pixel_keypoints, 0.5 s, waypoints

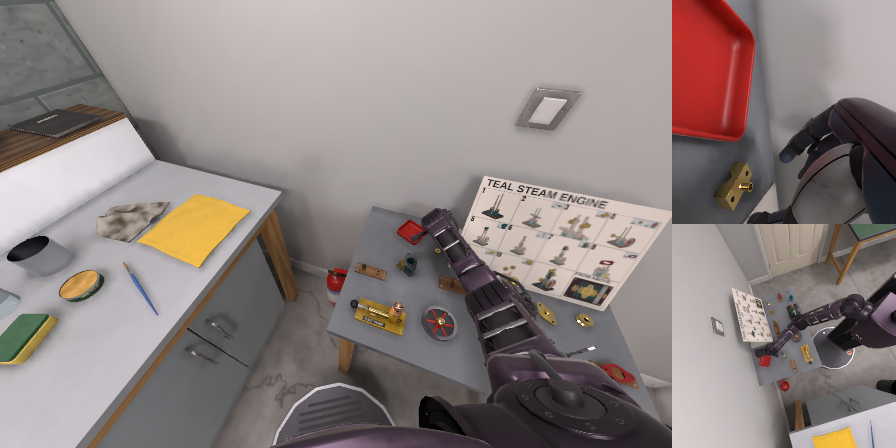R 368 18 796, 59 52 62, -2 -76 65, 28, tips 12 12 105, 13 67 105, 6 37 62, -8 34 56, -18 33 50. Base. Camera 650, 0 -66 -75

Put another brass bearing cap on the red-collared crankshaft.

R589489529602525524597505531t500500500i500500500m500500500r500500500l500500499 B500500500
